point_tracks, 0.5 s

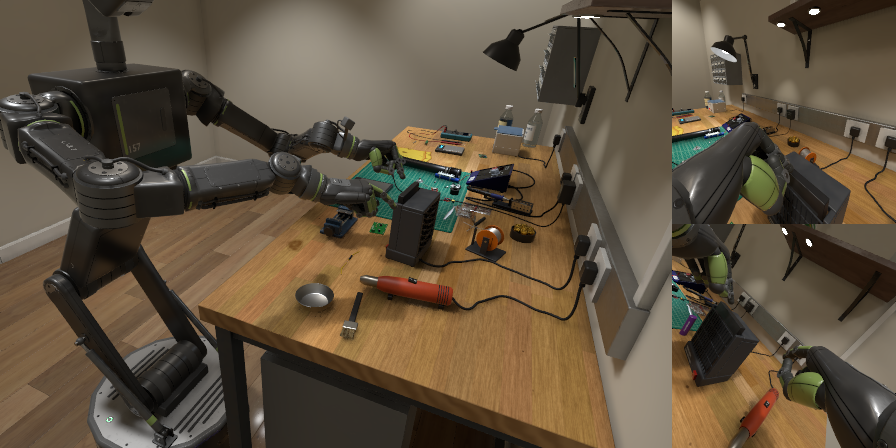R 72 -5 871, 45 76 47, 88 -45 -11, 0, tips 33 78 95, 29 110 121, 6 40 64, -10 37 59, -22 37 54. L 168 -125 1028, 61 79 -2, -74 56 -37, 0, tips 21 -44 80, 18 -45 124, 6 -44 75, -10 -40 67, -22 -39 60. Camera 575, 4 -88 -47
0: (344.0, 175.7, 0.815)
1: (364.1, 222.6, 0.873)
2: (372.3, 218.4, 0.870)
3: (0.033, 0.078, 0.095)
4: (0.029, 0.110, 0.121)
5: (0.006, 0.040, 0.064)
6: (-0.010, 0.037, 0.059)
7: (-0.022, 0.037, 0.054)
10: (372.1, 137.5, 1.030)
11: (397.9, 176.4, 1.024)
12: (403.2, 172.4, 1.032)
13: (0.021, -0.044, 0.080)
14: (0.018, -0.045, 0.124)
15: (0.006, -0.044, 0.075)
16: (-0.010, -0.040, 0.067)
17: (-0.022, -0.039, 0.060)

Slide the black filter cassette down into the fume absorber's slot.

0: (343.3, 172.0, 0.819)
1: (362.5, 219.2, 0.877)
2: (370.7, 215.1, 0.875)
4: (0.029, 0.109, 0.121)
10: (344.2, 148.7, 1.047)
11: (370.4, 186.6, 1.055)
12: (375.2, 182.2, 1.063)
14: (0.018, -0.047, 0.125)
15: (0.006, -0.044, 0.074)
